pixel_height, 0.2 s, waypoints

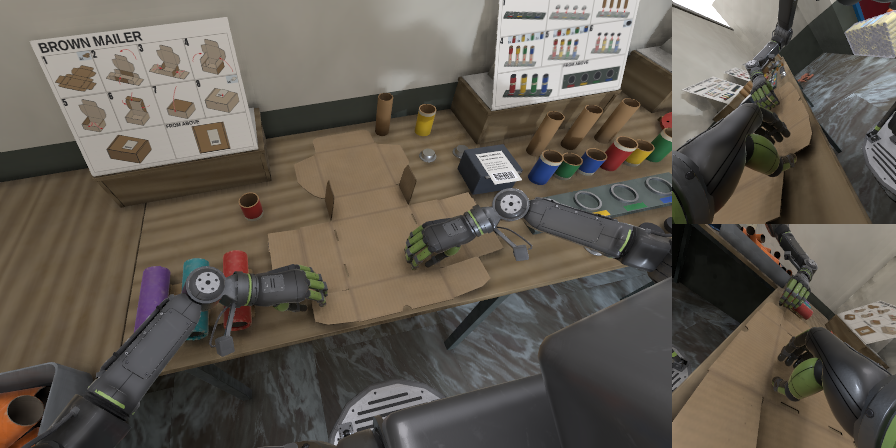R 184 662 360, -35 93 -9, -91 -37 -21, 26, tips 15 27 124, 21 68 125, 4 68 125, -12 69 122, -27 71 109. L -70 642 255, 39 91 9, -89 41 -20, 27, tips 15 -26 125, 21 -68 125, 4 -68 125, -12 -68 122, -28 -70 109. Base. Camera 686, -2 81 59, 100 3 0

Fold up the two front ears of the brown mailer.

R421263023500500500501t500499500i500501500m500500500r500499500l500500500 L310303045500500500501t500500500i500499500m500499500l500500500 B500500500
